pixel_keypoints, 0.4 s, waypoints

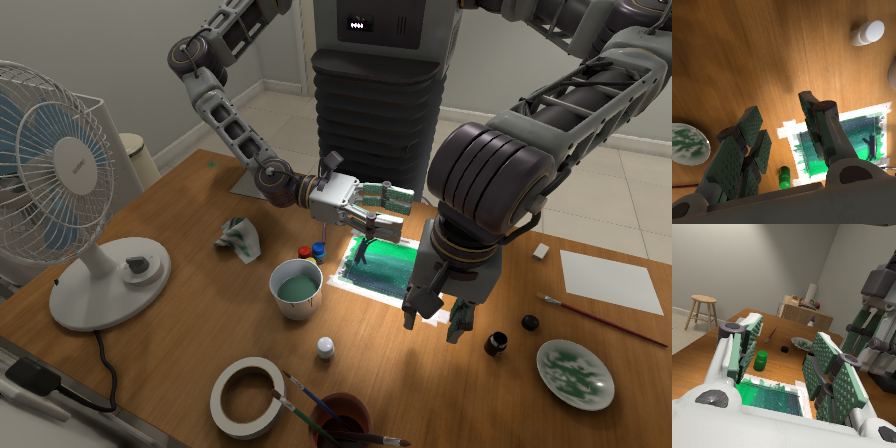R 104 -16 559, 92 26 -29, -39 67 -63, 58. L 132 121 444, 2 69 72, -94 -24 26, 44. Camera 525, -3 -70 -72

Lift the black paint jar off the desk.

R532478458606482456596531452 L675550510623642475663620543
